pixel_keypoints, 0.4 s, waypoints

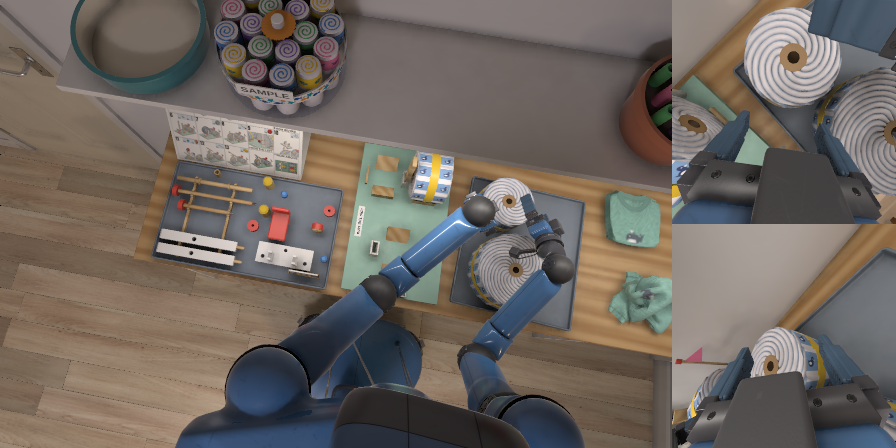R 577 -42 1208, 8 -70 71, 69 55 47, 94. L 423 -28 1209, 36 1 93, 42 89 -17, 94. Base. Camera 1312, 0 -22 -98

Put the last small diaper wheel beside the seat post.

R709522500687460500705493501 L644482512655509511636459510 B500500500
